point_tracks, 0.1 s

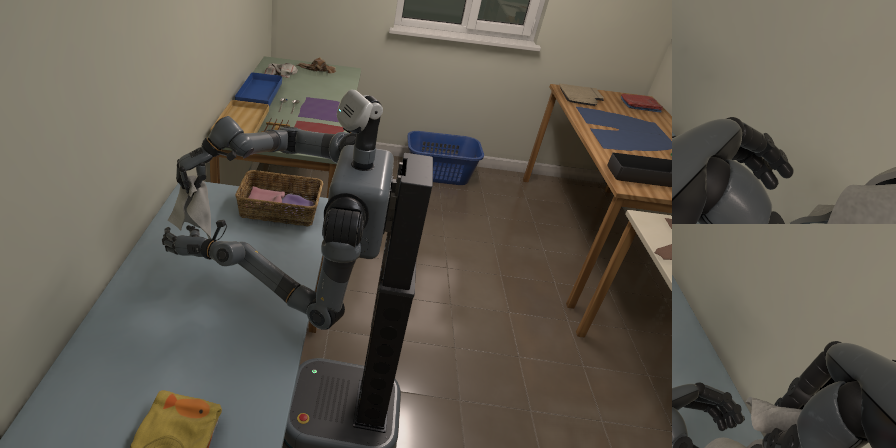R -463 -113 1720, -22 83 52, -90 4 -44, 1, tips 18 32 123, 24 50 125, 6 49 125, -13 48 121. L -512 22 1779, -47 -40 79, 88 -21 42, 49, tips 17 -14 124, 26 -79 125, 6 -79 124, -16 -80 121. Base. Camera 2098, 9 -82 -57
0: (191.3, 153.1, 1.658)
1: (191.6, 187.0, 1.725)
2: (185.0, 187.1, 1.716)
3: (0.018, 0.032, 0.123)
4: (0.024, 0.050, 0.125)
5: (0.006, 0.049, 0.125)
6: (-0.013, 0.048, 0.121)
10: (187.5, 245.5, 1.684)
11: (188.6, 227.5, 1.793)
12: (167.5, 232.0, 1.765)
13: (0.017, -0.014, 0.124)
14: (0.026, -0.079, 0.125)
15: (0.006, -0.079, 0.124)
16: (-0.016, -0.080, 0.121)
base: (0.000, 0.000, 0.000)

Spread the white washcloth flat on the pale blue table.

0: (191.3, 153.0, 1.658)
1: (191.5, 186.9, 1.725)
2: (185.1, 187.0, 1.716)
3: (0.020, 0.063, 0.110)
4: (0.022, 0.031, 0.116)
5: (0.006, 0.038, 0.119)
10: (188.2, 242.0, 1.699)
11: (189.2, 224.2, 1.808)
12: (167.5, 229.0, 1.778)
13: (0.017, -0.013, 0.124)
14: (0.026, -0.080, 0.125)
15: (0.006, -0.081, 0.124)
16: (-0.015, -0.081, 0.121)
